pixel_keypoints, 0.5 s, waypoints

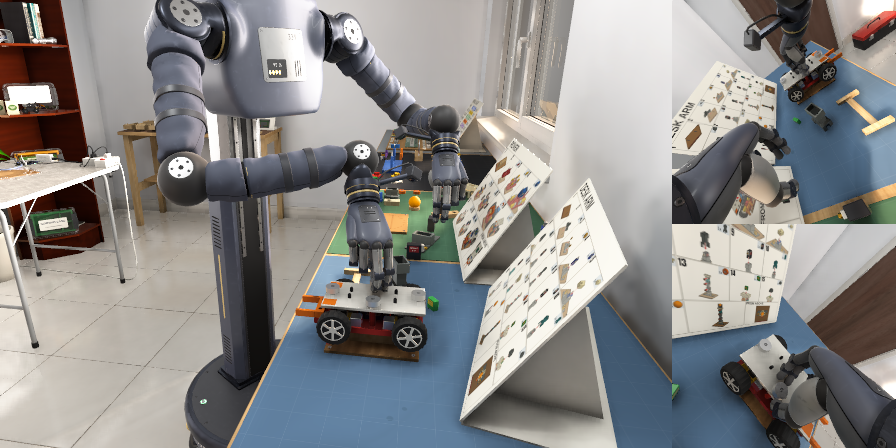R 73 98 817, 0 94 33, 15 33 -93, 28, tips 15 26 124, 24 69 125, 6 69 125, -10 40 66, -21 39 59. L 232 -25 1039, 0 94 33, 7 -33 94, 37, tips 14 -20 125, 23 -73 125, 7 -73 125, -10 -40 66, -21 -39 59. Base. Camera 1216, 0 -94 -33

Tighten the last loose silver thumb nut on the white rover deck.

R541484500539574492541586509t501512498i500491499m500492498r500500499l500500499 L604405500599476503602489497t500500500r500500500l500500500 B500500500
